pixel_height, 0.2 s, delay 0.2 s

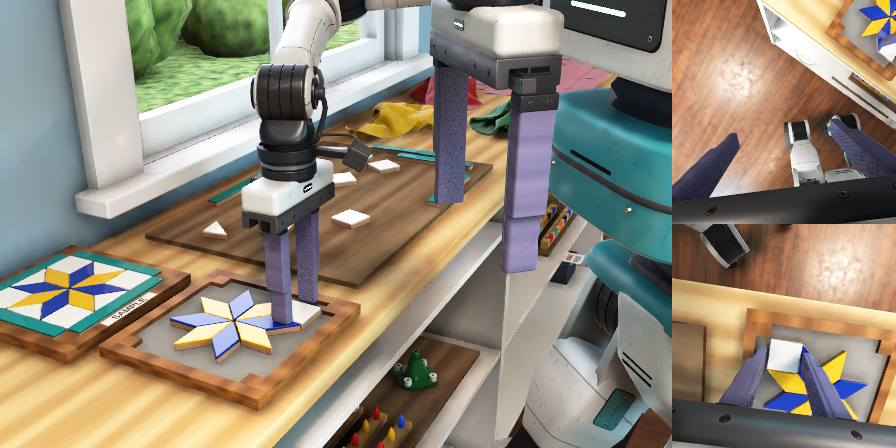R -60 449 826, 0 100 0, -49 0 -87, 49. L 109 233 559, 0 100 0, -22 0 97, 128. Base. Camera 485, -1 39 92, 100 2 0

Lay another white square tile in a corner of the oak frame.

R298284052500502500505 L479217252 B500500500
